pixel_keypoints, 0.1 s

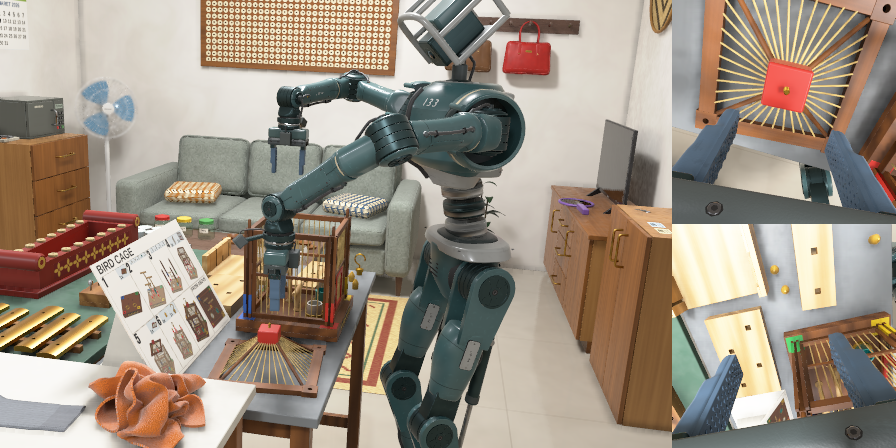R -142 -159 1977, -5 97 24, 98 9 -16, 70. L -128 165 1487, -4 97 24, 7 -24 97, 70. Base. Camera 689, 5 -97 -24

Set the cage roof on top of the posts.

R452356500436416500466419500 L438547504439614503433636504 B500500500
